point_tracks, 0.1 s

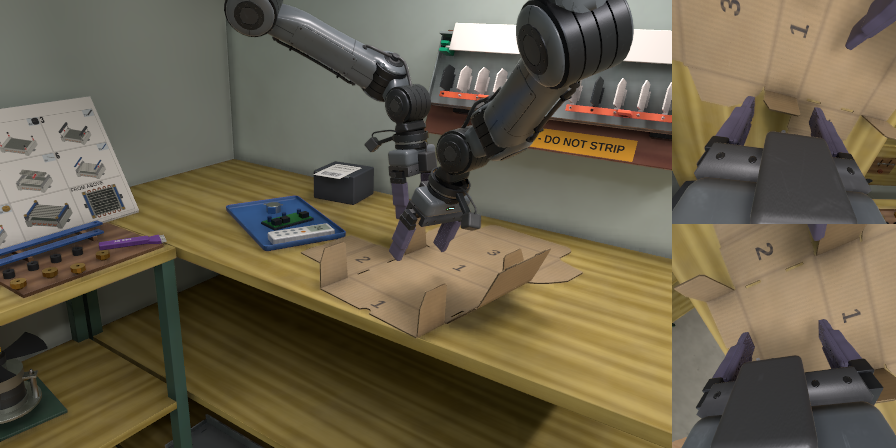R 150 40 1134, -26 76 59, 83 -13 54, 94. L 162 -32 1272, 11 97 24, -69 25 -68, 80. Base. Camera 512, 0 -94 -35
0: (443.2, 192.5, 1.063)
1: (393.9, 250.3, 1.103)
2: (442.4, 240.9, 1.164)
10: (410.6, 147.8, 1.244)
11: (400.2, 213.0, 1.238)
12: (430.0, 201.6, 1.306)
base: (0.000, 0.000, 0.000)

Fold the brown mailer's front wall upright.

0: (436.8, 203.4, 1.079)
1: (391.4, 263.3, 1.114)
2: (434.8, 248.1, 1.184)
10: (410.1, 149.9, 1.248)
11: (398.7, 214.7, 1.244)
12: (431.2, 203.5, 1.307)
